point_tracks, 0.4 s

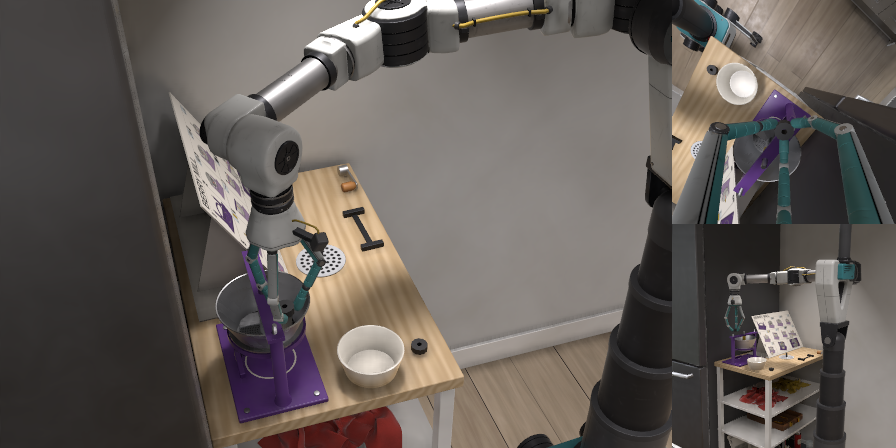R -78 129 1278, 5 78 62, -93 27 -26, 23, tips 0 -17 199, 15 9 199, -16 10 199. Base. Camera 1109, -4 -78 -62
0: (277.3, 247.3, 1.204)
1: (297.7, 302.9, 1.284)
2: (271.1, 311.2, 1.272)
3: (0.000, -0.017, 0.199)
4: (0.015, 0.009, 0.199)
5: (-0.016, 0.010, 0.199)
base: (0.000, 0.000, 0.000)

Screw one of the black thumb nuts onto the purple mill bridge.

0: (264.4, 255.1, 1.206)
1: (280.2, 311.7, 1.284)
2: (262.4, 317.2, 1.276)
3: (0.000, -0.008, 0.196)
4: (0.002, 0.001, 0.194)
5: (-0.004, 0.002, 0.195)
